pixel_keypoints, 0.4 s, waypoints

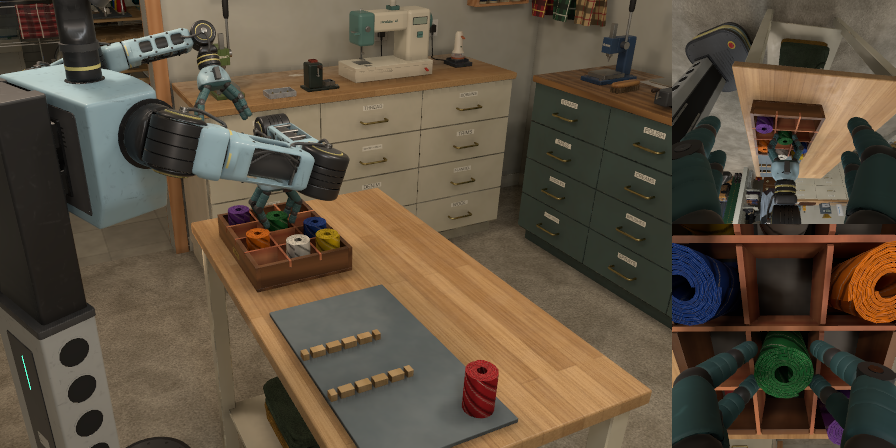R -143 -15 1572, 0 90 44, -91 19 -38, 47, tips 18 -32 131, 19 32 131, -19 32 131, -19 -30 131. L -299 -281 1727, 25 97 1, 86 -22 45, 112, tips 19 66 131, 19 -66 131, -19 -66 131, -19 66 131. Base. Camera 748, 0 -90 -44

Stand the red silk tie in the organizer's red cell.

R438412497454478498425486496t500497500i500503500m500503500r500496500 L376274500410334500363345500 B500500500
